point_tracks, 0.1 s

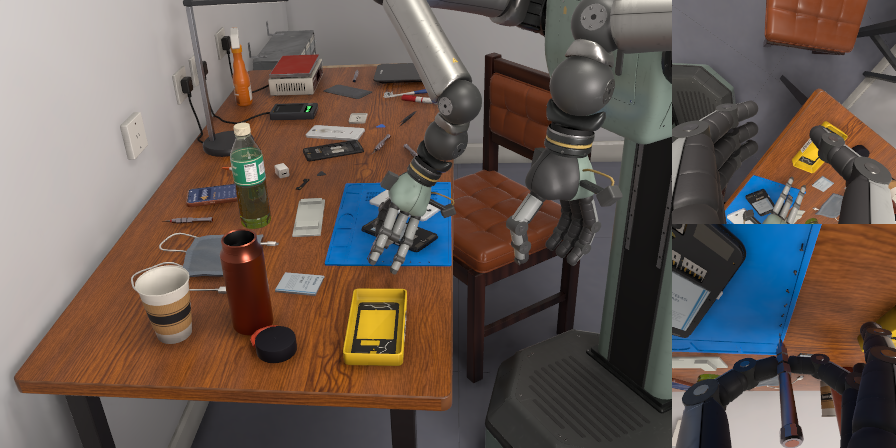R 81 29 1381, -49 78 39, 9 50 -86, 5, tips 0 -13 129, 23 81 144, 0 10 131, -23 81 144. L 290 35 1011, -9 90 42, -91 10 -40, 52, tips 0 36 145, 23 -34 146, 0 -34 146, -23 -34 146. Base. Camera 770, -8 -87 -49
0: (411.2, 188.4, 1.333)
1: (376.6, 235.0, 1.391)
2: (378.5, 241.8, 1.370)
3: (0.000, -0.013, 0.129)
4: (0.023, 0.081, 0.144)
5: (0.000, 0.010, 0.131)
6: (-0.023, 0.081, 0.144)
10: (561.2, 168.0, 0.960)
11: (521.5, 251.2, 0.996)
12: (562.8, 245.2, 1.025)
13: (0.000, 0.036, 0.145)
14: (0.023, -0.034, 0.146)
15: (0.000, -0.034, 0.146)
16: (-0.023, -0.034, 0.146)
base: (0.000, 0.000, 0.000)

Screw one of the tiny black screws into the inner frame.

0: (381.6, 178.3, 1.317)
1: (367.6, 231.8, 1.383)
2: (369.1, 237.2, 1.366)
3: (0.000, 0.008, 0.112)
4: (0.023, 0.082, 0.144)
5: (0.000, -0.023, 0.099)
6: (-0.023, 0.082, 0.144)
10: (559.8, 167.3, 0.962)
11: (520.5, 250.6, 0.998)
12: (561.7, 244.5, 1.027)
15: (0.000, -0.034, 0.147)
16: (-0.023, -0.034, 0.147)
